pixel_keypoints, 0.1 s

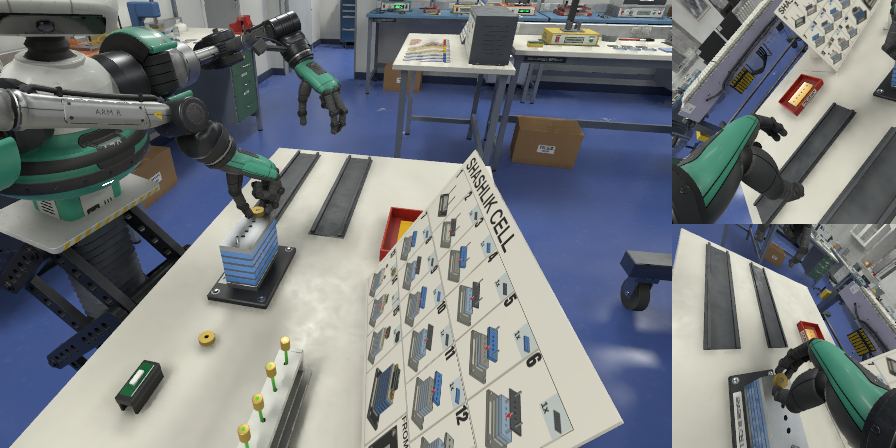R -145 -28 734, 0 84 55, 79 -34 51, 16, tips 16 32 124, 24 62 126, 6 63 125, -10 40 58, -21 40 52. L -38 -234 936, 0 84 54, -84 -30 46, 77, tips 15 -1 124, 24 -93 125, 7 -93 126, -10 -40 66, -22 -39 59. Base. Camera 496, 0 -84 -54

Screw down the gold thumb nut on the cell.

R412384503414477511426474493t501511498i498492497m500497499r500501499l500501499 L482269499465344501501355498t500501500i500500500m500500500r500500499l500500500 B500500500
